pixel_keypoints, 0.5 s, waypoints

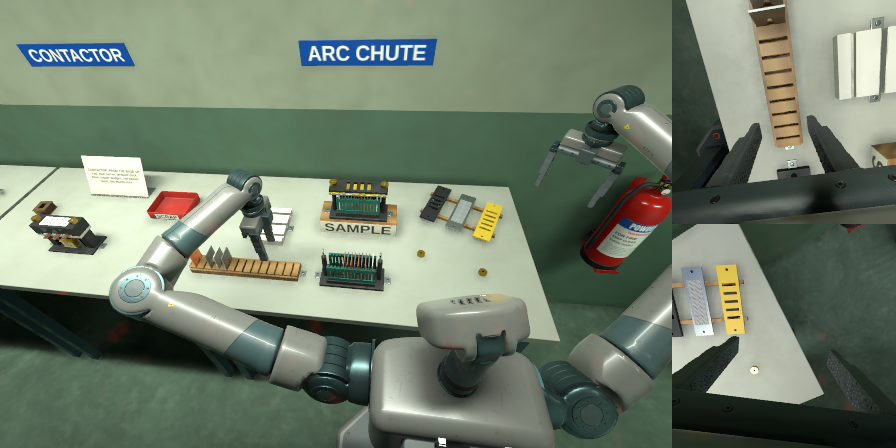R 646 -92 921, 5 68 73, 73 47 -49, 128. L -217 74 1030, 7 68 73, 13 -73 67, 66. Base. Camera 923, -6 -68 -73

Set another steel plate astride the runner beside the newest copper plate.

R748397500 L372493530388516527379547529 B500500500
